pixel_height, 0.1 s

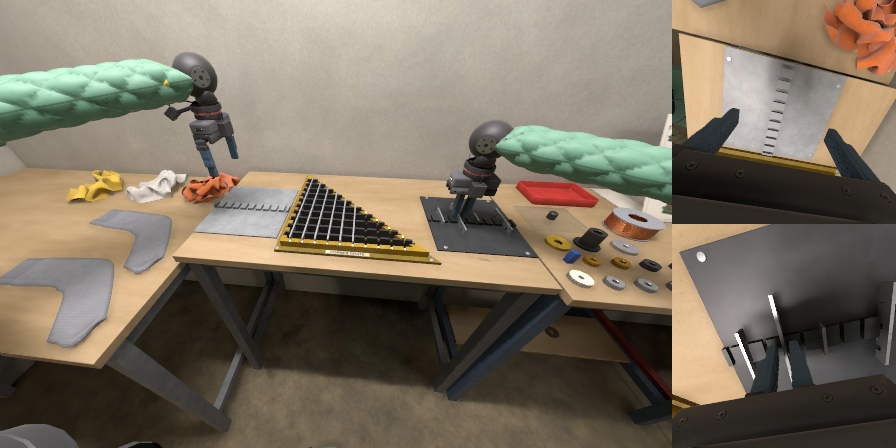R 360 386 527, 0 100 0, 99 0 -11, 15. L -318 268 608, 0 100 0, 10 0 99, 110. Base. Head 6 39. Camera 415, 0 63 78, 100 0 0

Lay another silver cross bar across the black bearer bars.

R458213025500500500500 L224162148 B500500500
